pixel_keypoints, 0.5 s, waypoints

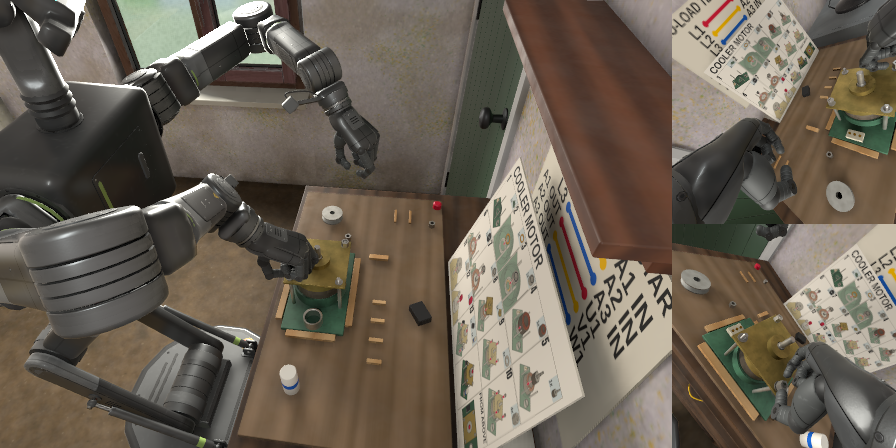R -84 100 811, 4 80 60, 99 -13 10, 9, tips 17 30 106, 18 64 108, 7 44 74, -10 40 66, -22 40 59. L 39 -110 934, 3 71 70, -73 -47 51, 9, tips 17 -30 106, 18 -64 108, 6 -43 74, -10 -40 66, -22 -39 60. Base. Camera 744, -3 -71 -70

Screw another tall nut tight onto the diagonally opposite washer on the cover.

R441508495452585494459571509t500499500i500500500m500500500l500500500 L517351499511418501523428498t500500500i500499501m500500499r500500500l501500500 B500500500
